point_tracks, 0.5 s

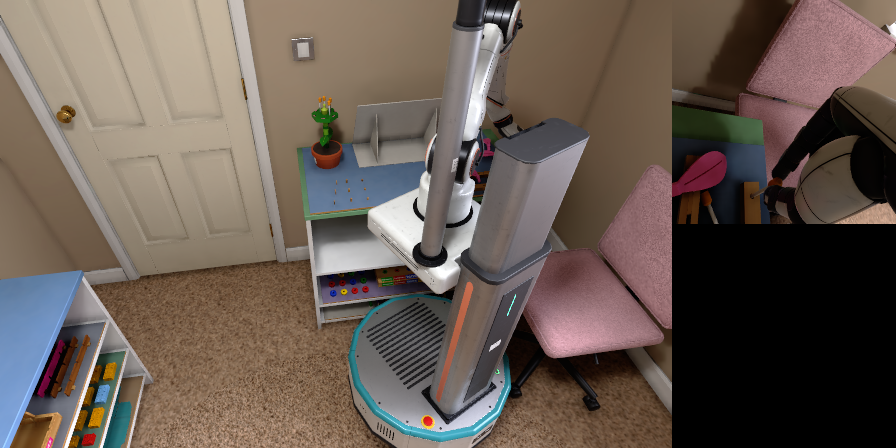R 668 -216 1574, -3 74 67, 92 28 -27, 0, tips 22 50 176, 23 79 179, 9 62 97, -14 57 86, -30 57 78. Base. Camera 1766, -4 -74 -67
0: (520.4, 138.8, 1.493)
1: (507.4, 165.7, 1.577)
2: (512.8, 166.9, 1.571)
3: (0.022, 0.050, 0.176)
4: (0.023, 0.079, 0.179)
5: (0.009, 0.062, 0.097)
6: (-0.014, 0.057, 0.086)
7: (-0.030, 0.057, 0.078)
base: (0.000, 0.000, 0.000)

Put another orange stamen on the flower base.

0: (521.8, 133.9, 1.479)
1: (508.6, 161.3, 1.563)
2: (514.0, 162.6, 1.557)
3: (0.022, 0.056, 0.175)
4: (0.024, 0.072, 0.176)
5: (0.009, 0.063, 0.092)
6: (-0.014, 0.059, 0.082)
7: (-0.030, 0.059, 0.074)
